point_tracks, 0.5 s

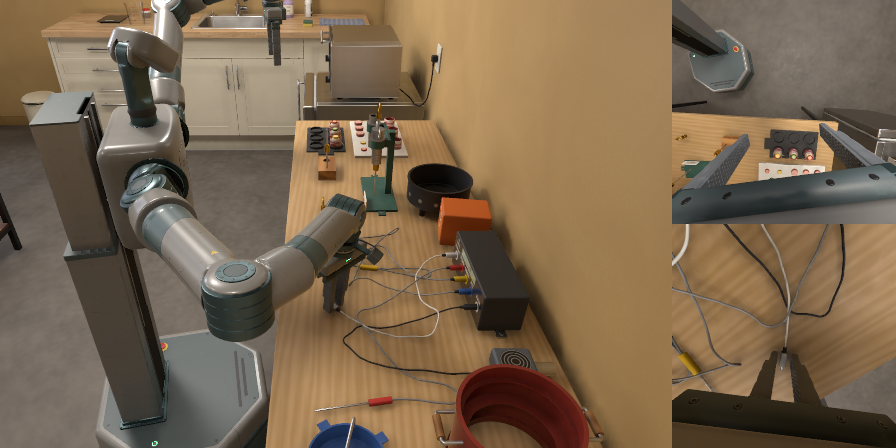R -6 185 1171, -9 79 60, -69 38 -61, 24. L -215 -588 1760, -1 84 55, -23 -53 81, 128. Base. Camera 814, 1 -84 -55
0: (337.6, 263.9, 1.098)
1: (339.0, 297.7, 1.184)
2: (325.9, 306.6, 1.157)
10: (271.7, 19.3, 1.694)
11: (270.9, 50.2, 1.820)
12: (276.6, 61.2, 1.700)
base: (0.000, 0.000, 0.000)

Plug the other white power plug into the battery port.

0: (337.1, 264.8, 1.101)
1: (335.3, 300.9, 1.180)
2: (329.3, 305.0, 1.167)
10: (271.6, 19.2, 1.694)
11: (270.8, 50.1, 1.820)
12: (276.5, 61.1, 1.700)
